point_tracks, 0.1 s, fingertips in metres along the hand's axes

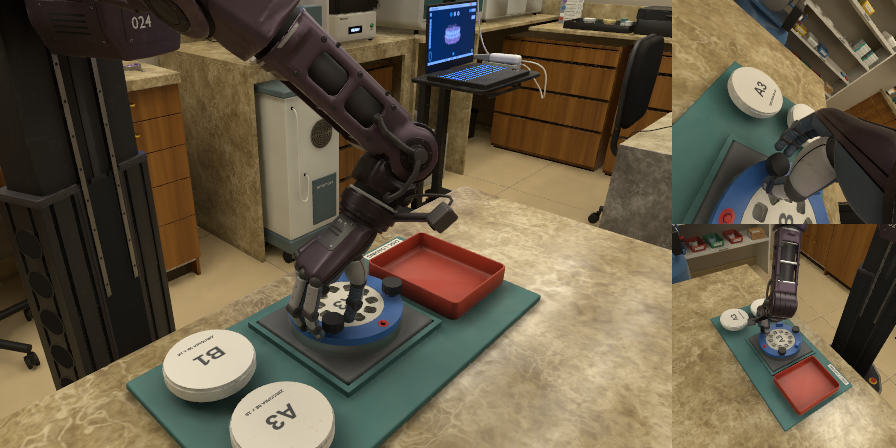R -4 107 592, 0 89 45, -85 24 -48, 31, tips 13 17 105, 20 60 106, 5 61 105, -8 34 56, -18 33 50. Base. Camera 427, 0 -89 -45
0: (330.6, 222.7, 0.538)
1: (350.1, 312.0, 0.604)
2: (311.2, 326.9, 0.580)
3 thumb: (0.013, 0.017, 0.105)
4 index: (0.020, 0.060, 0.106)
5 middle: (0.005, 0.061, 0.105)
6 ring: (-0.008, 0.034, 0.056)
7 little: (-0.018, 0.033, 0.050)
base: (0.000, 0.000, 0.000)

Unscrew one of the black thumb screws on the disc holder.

0: (331.9, 222.2, 0.539)
1: (347.6, 312.8, 0.603)
2: (316.4, 324.9, 0.583)
3 thumb: (0.013, 0.022, 0.105)
4 index: (0.020, 0.054, 0.106)
5 middle: (0.005, 0.057, 0.105)
6 ring: (-0.008, 0.033, 0.056)
7 little: (-0.017, 0.033, 0.050)
